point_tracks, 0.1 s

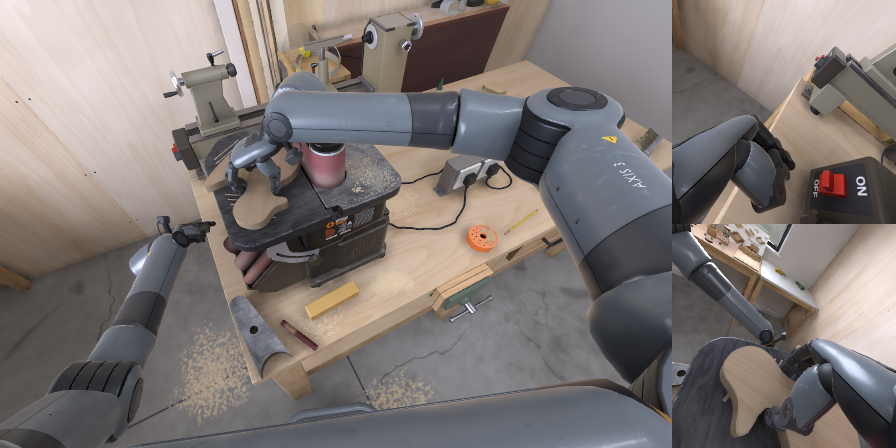R -162 -75 632, 0 59 81, -100 -3 2, 48, tips 19 13 124, 26 79 125, 6 78 125, -14 43 56. L -368 7 894, 68 -24 70, 73 15 -66, 0, tips 23 -44 81, 24 -48 124, 6 -44 75, -13 -40 67. Base. Head -7 54. Camera 1581, 0 -58 -81
0: (243.4, 141.0, 0.535)
1: (273.6, 187.8, 0.631)
2: (241.1, 186.9, 0.633)
3: (0.019, 0.013, 0.124)
4: (0.026, 0.079, 0.125)
5: (0.006, 0.078, 0.125)
6: (-0.014, 0.043, 0.056)
10: (167.4, 236.3, 0.810)
11: (212.1, 225.9, 0.887)
12: (209.0, 224.9, 0.901)
13: (0.023, -0.044, 0.081)
14: (0.024, -0.048, 0.124)
15: (0.006, -0.044, 0.075)
16: (-0.013, -0.040, 0.067)
base: (0.000, 0.000, 0.000)
head: (-0.119, 0.951)

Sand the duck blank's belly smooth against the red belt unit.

0: (244.6, 139.0, 0.538)
1: (271.2, 186.1, 0.634)
2: (246.1, 184.7, 0.637)
3: (0.024, 0.055, 0.112)
4: (0.025, 0.059, 0.121)
5: (0.006, 0.052, 0.115)
6: (-0.013, 0.043, 0.056)
10: (168.0, 235.9, 0.811)
11: (212.6, 225.7, 0.888)
12: (209.5, 224.6, 0.901)
13: (0.023, -0.045, 0.081)
14: (0.023, -0.047, 0.123)
head: (-0.118, 0.950)
